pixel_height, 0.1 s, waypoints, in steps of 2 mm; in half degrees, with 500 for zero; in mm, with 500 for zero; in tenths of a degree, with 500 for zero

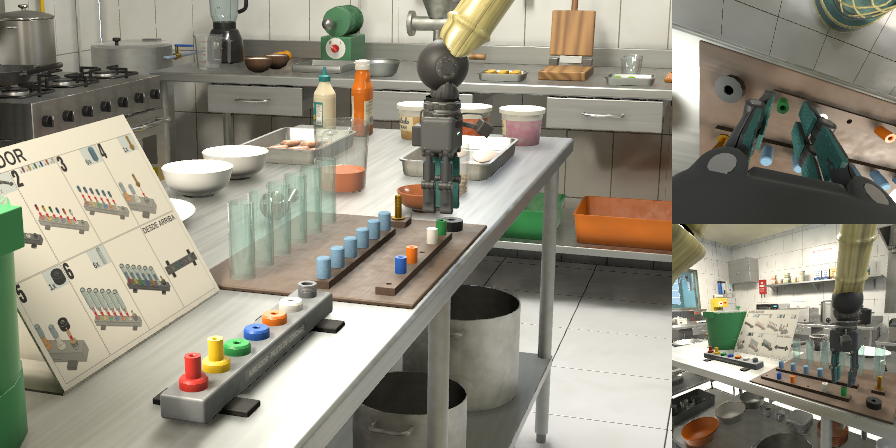R 179 427 1884, 1 100 -1, -33 0 -94, 34. Base. Camera 1388, 0 24 97, 100 1 0

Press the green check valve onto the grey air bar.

R440201479500500500501 B500500500
